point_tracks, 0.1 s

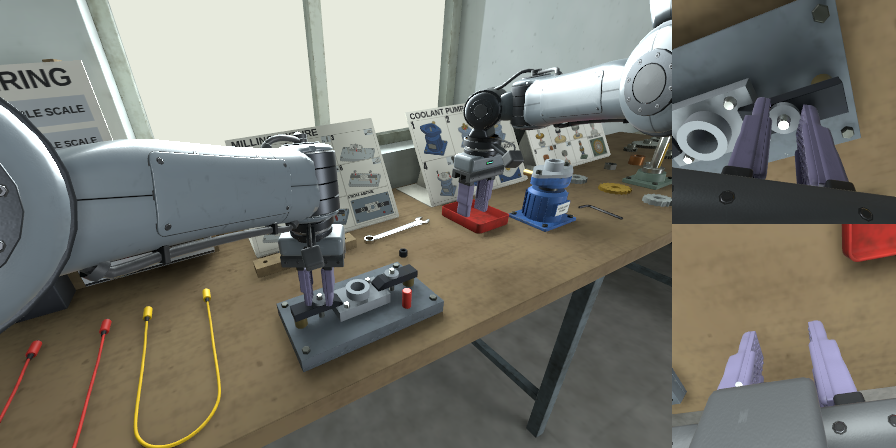R 303 -37 691, 7 89 46, 90 -25 35, 40. L -28 119 524, 7 88 46, -99 2 11, 24. Base. Camera 414, -7 -89 -46
0: (479.5, 152.7, 0.636)
1: (461.4, 209.5, 0.681)
2: (481.7, 203.2, 0.702)
10: (310.7, 231.7, 0.469)
11: (305.3, 294.0, 0.526)
12: (331.1, 294.1, 0.522)
base: (0.000, 0.000, 0.000)

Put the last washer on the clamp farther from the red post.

10: (310.7, 231.8, 0.469)
11: (301.8, 294.0, 0.527)
12: (334.7, 294.2, 0.521)
